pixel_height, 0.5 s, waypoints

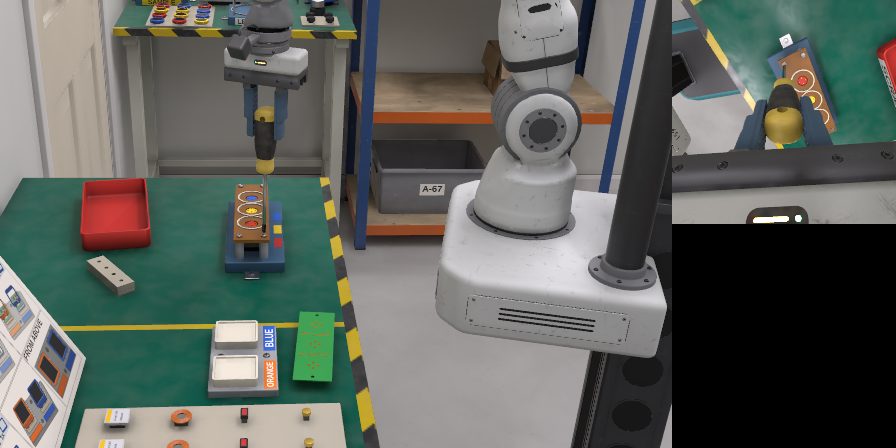R -87 457 1209, -1 100 1, -96 -1 27, 31. Base. Camera 691, 2 45 89, 100 -4 0

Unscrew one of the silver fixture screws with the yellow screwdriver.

R265134224499500499469 B500500500
